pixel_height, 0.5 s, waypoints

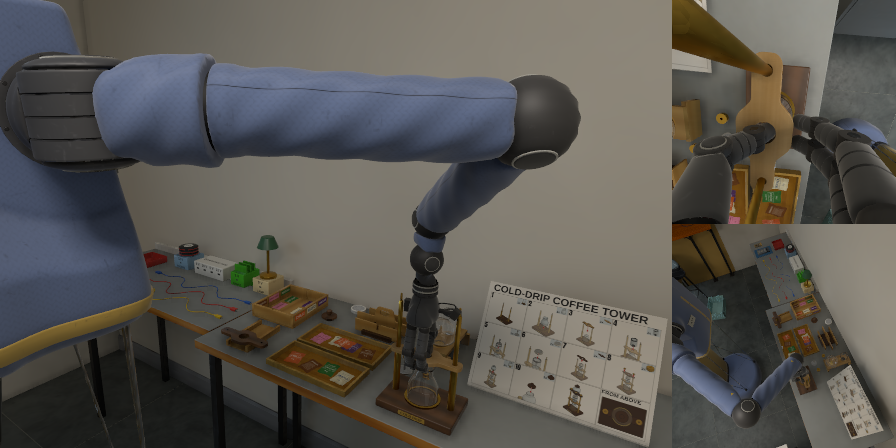R 224 585 962, 3 100 3, -53 4 -85, 20, tips 0 -22 177, 15 20 178, -15 20 178. Base. Camera 735, 1 25 97, 100 -2 0

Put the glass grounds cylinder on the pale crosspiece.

R422352166500500500508t500496499i500506500m500506500 B500500500
